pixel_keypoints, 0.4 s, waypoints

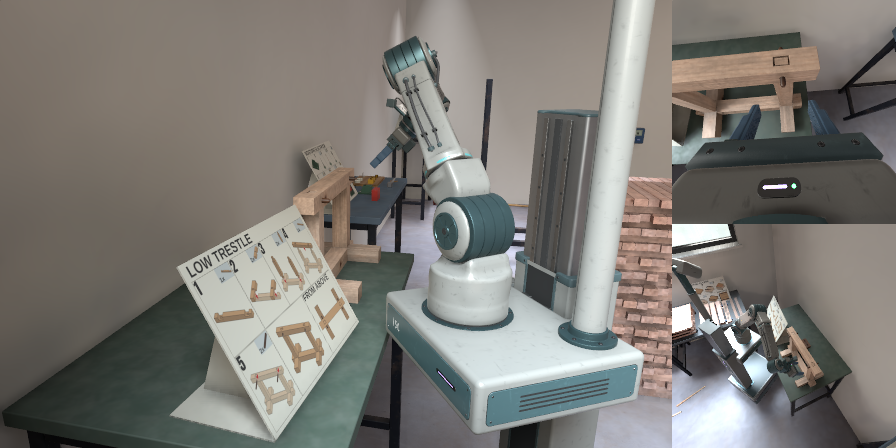R 120 -182 1488, -66 66 36, 25 -27 93, 68. Base. Camera 526, 0 -96 -27

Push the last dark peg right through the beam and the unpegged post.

R580338489548387488554381489 B500500500
